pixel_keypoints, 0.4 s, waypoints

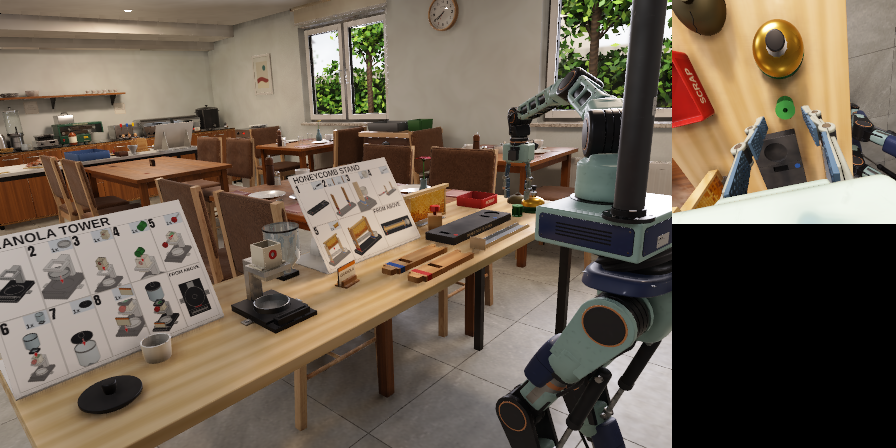R 672 -114 1779, 5 96 26, 71 15 -69, 62. Base. Camera 490, -6 -96 -26

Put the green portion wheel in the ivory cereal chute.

R681405503670451503690454503 B500500500
